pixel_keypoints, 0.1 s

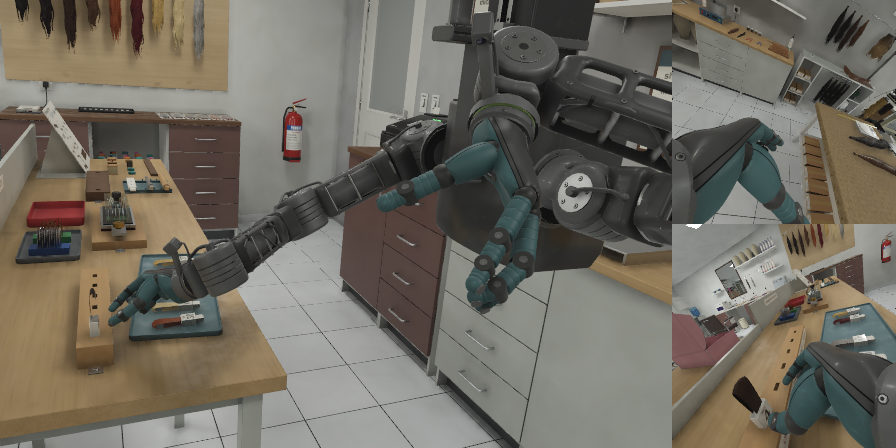R -389 156 956, -78 61 -16, -38 -25 89, 28, tips 15 17 124, 15 77 125, 6 43 69, -10 40 62. L 80 13 452, -79 59 -14, -53 -57 62, 96, tips 15 12 123, 21 -106 124, 4 -106 125, -13 -107 122. Base. Camera 512, 8 -96 -28

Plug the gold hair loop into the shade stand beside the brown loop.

R342539540298617550296601553t499499500i500500500m500500505r500500504 L700399500 B500500500
